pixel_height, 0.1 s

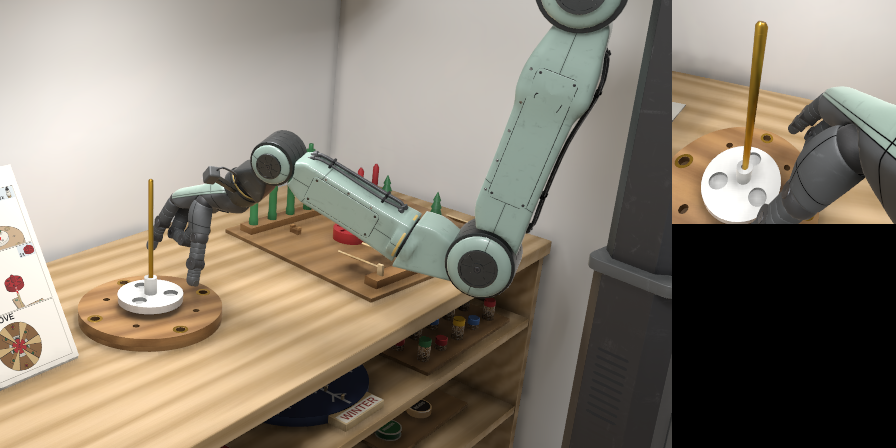R -222 634 1423, -34 92 -19, -61 -6 79, 82, tips 19 -13 148, 20 125 148, 8 52 90, -13 49 80. Base. Camera 726, 3 36 93, 100 -7 0

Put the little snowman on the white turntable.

R177255092500503500490t500506501i499488502m500500500r500500499 B500500500
